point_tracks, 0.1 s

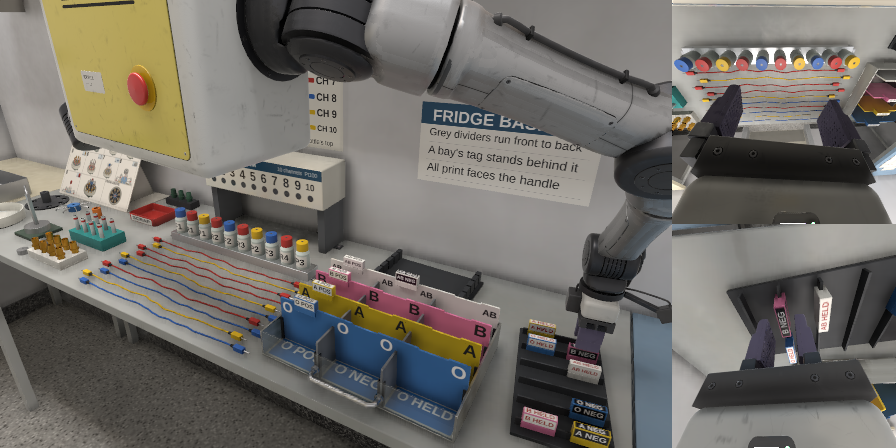R 469 213 827, 1 91 41, -41 38 -83, 27. L -254 -197 1161, 9 90 42, 75 21 -62, 94. Base. Camera 609, -1 -91 -41
0: (601.7, 281.9, 0.777)
1: (585.5, 329.6, 0.847)
2: (587.1, 344.6, 0.807)
10: (229.3, 101.1, 1.110)
11: (252.0, 150.2, 1.126)
12: (225.1, 145.5, 1.196)
base: (0.000, 0.000, 0.000)

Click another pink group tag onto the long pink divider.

0: (598.0, 292.8, 0.787)
1: (582.3, 339.1, 0.856)
2: (583.7, 354.4, 0.817)
10: (229.2, 101.1, 1.111)
11: (251.9, 150.1, 1.126)
12: (225.0, 145.4, 1.197)
